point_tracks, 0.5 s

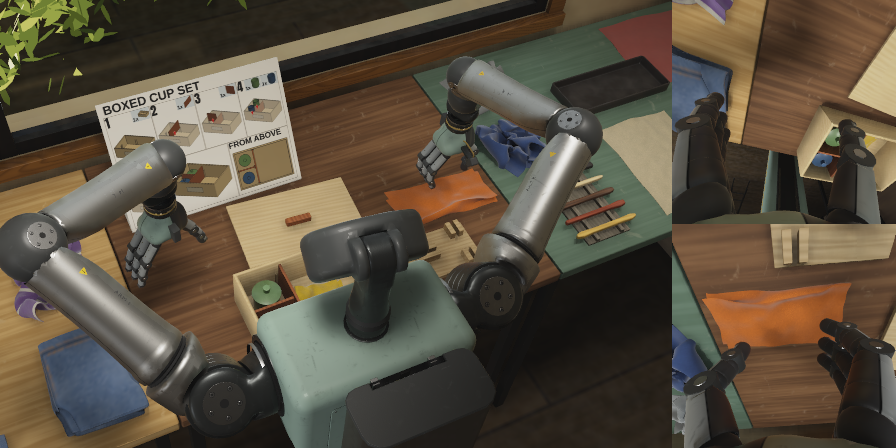R 255 -124 1968, -8 62 78, -91 28 -31, 80, tips 0 -49 145, 23 48 146, 0 48 147, -23 48 146. L -327 60 1667, -5 61 79, 78 -46 41, 126, tips 0 76 145, 23 -74 147, 0 -74 147, -23 -74 147. Base. Camera 1554, 5 -62 -78
0: (455.1, 132.6, 1.875)
1: (464.0, 163.7, 1.984)
2: (426.6, 175.1, 1.953)
3: (0.000, -0.049, 0.145)
4: (0.023, 0.048, 0.146)
5: (0.000, 0.048, 0.147)
6: (-0.023, 0.048, 0.146)
10: (161.1, 215.4, 1.573)
11: (199.6, 236.0, 1.697)
12: (134.8, 271.7, 1.637)
13: (0.000, 0.076, 0.145)
14: (0.023, -0.074, 0.147)
15: (0.000, -0.074, 0.147)
16: (-0.023, -0.074, 0.147)
base: (0.000, 0.000, 0.000)

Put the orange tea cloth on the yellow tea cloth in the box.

0: (454.5, 146.9, 1.912)
1: (463.4, 176.6, 2.022)
2: (426.5, 188.0, 1.990)
10: (161.1, 215.2, 1.573)
11: (199.5, 235.9, 1.697)
12: (134.8, 271.5, 1.637)
13: (0.000, 0.075, 0.145)
16: (-0.023, -0.073, 0.147)
